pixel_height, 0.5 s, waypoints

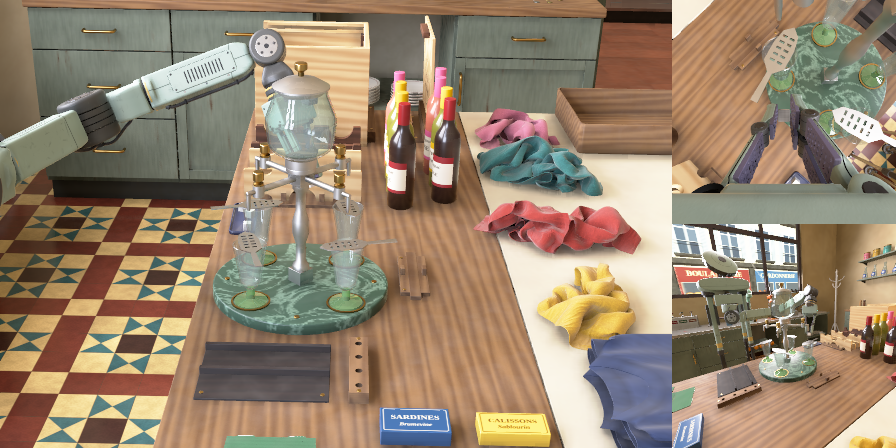R -39 683 1734, 34 86 -38, -74 0 -67, 16. Base. Camera 858, 1 42 91, 100 -2 0

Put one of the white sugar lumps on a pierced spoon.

R334179176494496493498 B500500500
